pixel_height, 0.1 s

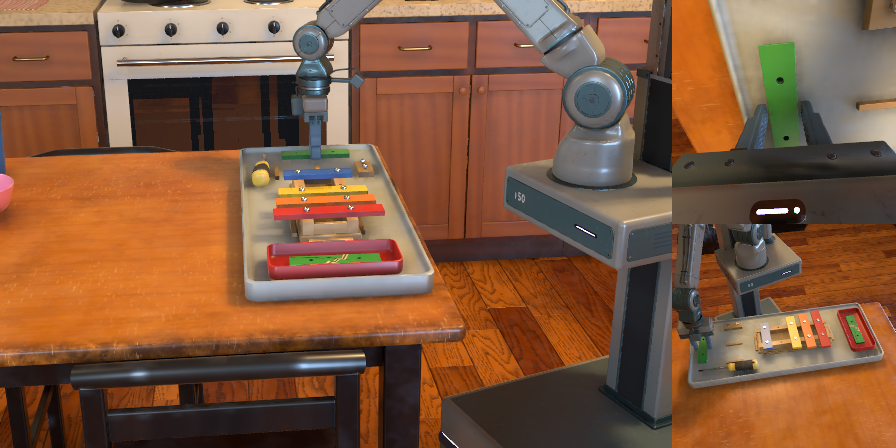R -47 592 1957, 0 100 0, 8 0 -100, 38. Camera 630, 0 36 93, 100 1 0

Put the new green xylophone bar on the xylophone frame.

R314149038500500500462
